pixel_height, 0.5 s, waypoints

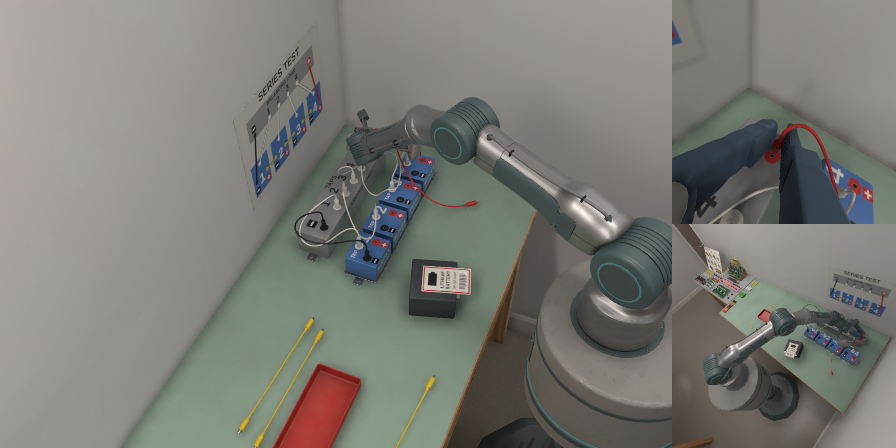R 16 1325 1483, 11 60 79, 99 0 -14, 10. Camera 1447, -5 75 66, 100 7 0

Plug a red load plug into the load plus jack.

R374139114500500500490
